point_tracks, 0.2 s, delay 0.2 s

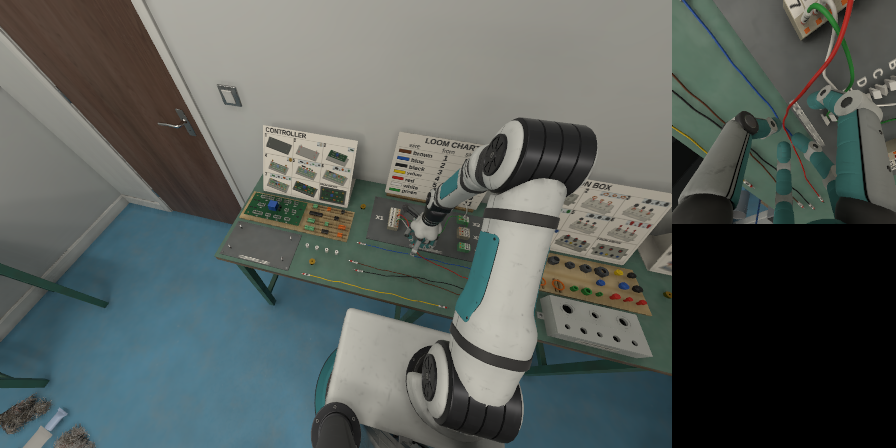R 318 69 946, 0 56 83, 97 18 -13, 20, tips 0 -18 146, 53 -17 146, 11 15 146, -11 15 146, -53 -17 147. Base. Camera 1760, 0 -55 -83
0: (426.6, 223.6, 0.846)
1: (411.8, 239.8, 0.948)
2: (422.3, 241.8, 0.943)
3: (0.000, -0.018, 0.146)
4: (0.053, -0.017, 0.146)
5: (0.011, 0.015, 0.146)
6: (-0.011, 0.015, 0.146)
7: (-0.053, -0.017, 0.147)
base: (0.000, 0.000, 0.000)

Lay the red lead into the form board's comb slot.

0: (425.0, 226.7, 0.859)
1: (410.5, 242.4, 0.961)
2: (421.0, 244.2, 0.956)
3: (0.000, -0.017, 0.146)
5: (0.011, 0.014, 0.146)
6: (-0.011, 0.014, 0.146)
